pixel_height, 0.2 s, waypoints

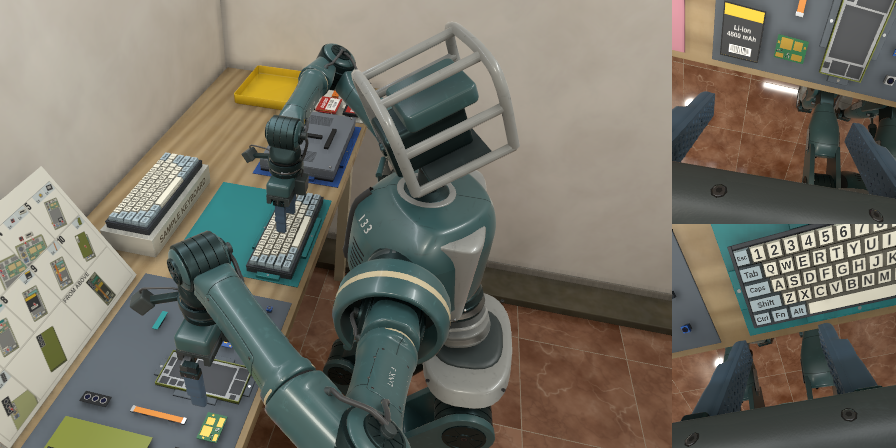R -76 749 925, 0 100 0, 23 0 97, 57. L -149 683 495, 0 100 0, 22 0 98, 110. Base. Camera 887, 3 64 77, 100 -4 0

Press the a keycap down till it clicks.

R293208163500500500536 L215363205 B500500500
